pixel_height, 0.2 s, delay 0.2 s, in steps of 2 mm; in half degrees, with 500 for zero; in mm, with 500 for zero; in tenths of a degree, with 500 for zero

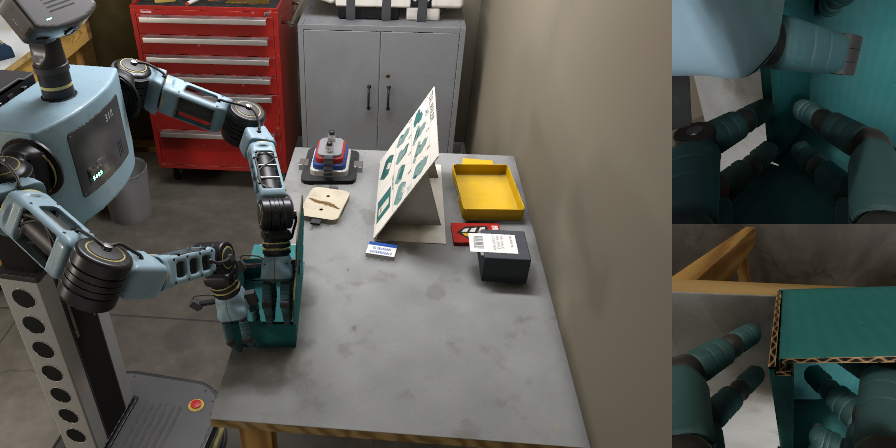R -197 999 994, 24 97 -2, 5 1 100, 31, tips 18 -24 131, 19 24 131, -19 24 131, -19 -24 131. L -129 952 1009, 2 86 -50, 5 50 86, 12, tips 18 14 131, 19 -14 131, -19 -13 131, -19 14 131. Base. Camera 1826, 0 58 82, 100 1 0

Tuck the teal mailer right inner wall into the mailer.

R249337413500500500501t500500500i500499500m500500500r500500500 L279311444504500500527t500517500i500489499m500478499r500517500 B500500500
